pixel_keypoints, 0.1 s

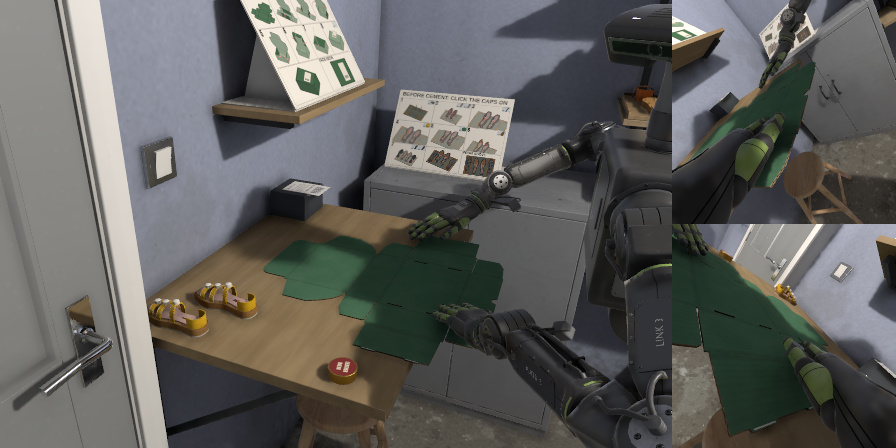R 282 67 1376, -30 92 24, -86 -15 -48, 29, tips 55 104 75, 26 144 96, 4 151 104, -17 145 97, -40 122 87. L 251 242 983, -4 76 64, 11 64 -76, 29, tips 55 -104 74, 27 -145 96, 5 -151 105, -18 -145 98, -39 -121 87. Base. Camera 1515, 1 -91 -41

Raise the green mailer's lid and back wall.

R610465522601529521585525516t500500500i500500500m500502498r500500500l500501497 L654633507643710509638682505t500500500i500500500m500497496r500501500l499498497 B500500500
